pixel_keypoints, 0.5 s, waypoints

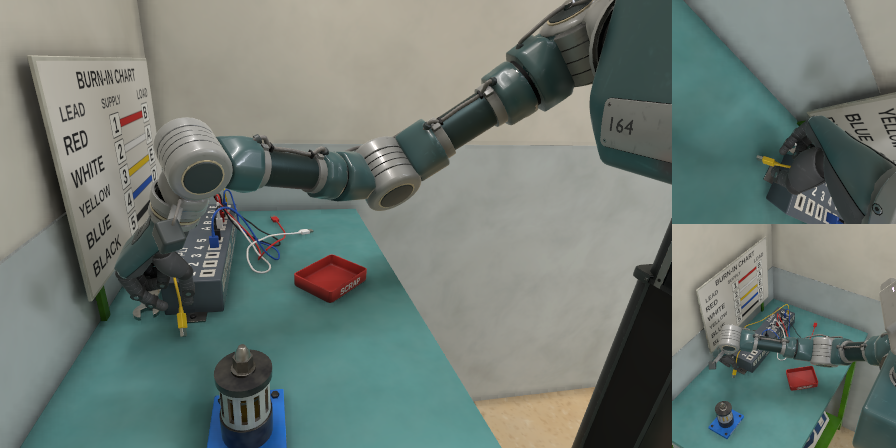R -230 108 536, 16 77 62, -98 21 -2, 10, tips 15 29 124, 15 64 125, 6 43 73, -10 40 65, -22 39 59. Base. Camera 1194, 4 -92 -39

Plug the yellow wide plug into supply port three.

R298527509350615509327623508t500499501i500503500m500500500r500500500l500500501 B500500500
